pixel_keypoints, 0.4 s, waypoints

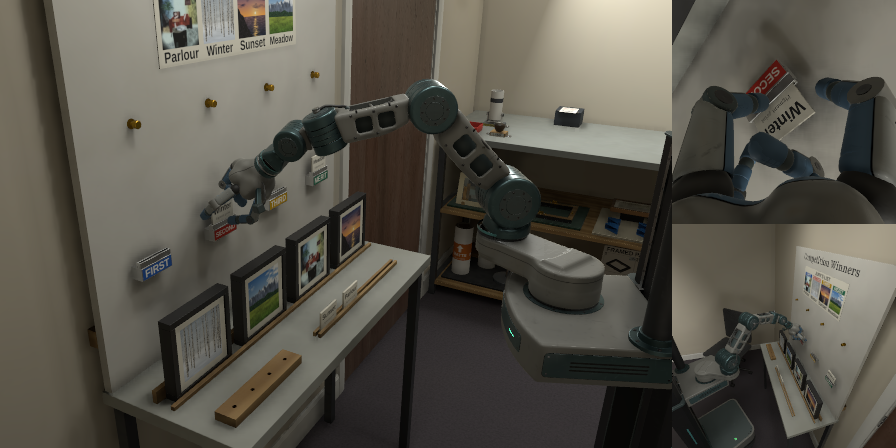R -258 -43 1431, -66 49 57, -59 -81 1, 0, tips 0 -37 158, 61 0 158, 0 -24 98, -61 0 158. Camera 809, 1 -92 -38

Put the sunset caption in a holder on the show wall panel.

R433419486t500500500i499500500m500500501r501500500
